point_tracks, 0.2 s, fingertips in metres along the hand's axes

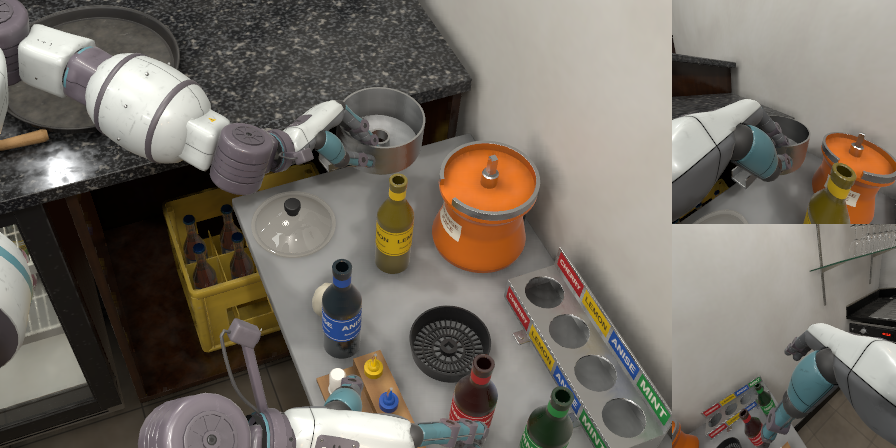R 78 198 931, 45 -5 89, 86 30 -42, 119, tips 21 -14 152, 30 130 154, 6 130 155. L 52 -116 1476, 70 40 60, -20 91 -37, 0, tips 23 -48 152, 30 -67 155, 6 -66 154. Camera 1264, 0 -63 -78
0: (361.0, 441.7, 0.824)
1: (352.3, 386.1, 0.960)
2: (470.4, 438.2, 0.902)
3 thumb: (0.021, -0.014, 0.152)
4 index: (0.030, 0.130, 0.154)
5 middle: (0.006, 0.130, 0.155)
10: (314.8, 119.4, 1.405)
11: (364.9, 158.4, 1.473)
12: (367.1, 147.8, 1.480)
13 thumb: (0.023, -0.048, 0.152)
14 index: (0.030, -0.067, 0.155)
15 middle: (0.006, -0.066, 0.154)

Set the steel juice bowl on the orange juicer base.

0: (362.2, 441.8, 0.824)
1: (353.4, 386.2, 0.960)
2: (471.4, 438.4, 0.902)
10: (330.9, 100.8, 1.366)
11: (381.9, 143.2, 1.431)
12: (384.6, 132.5, 1.438)
13 thumb: (0.027, -0.087, 0.133)
14 index: (0.028, -0.039, 0.140)
15 middle: (0.007, -0.053, 0.146)
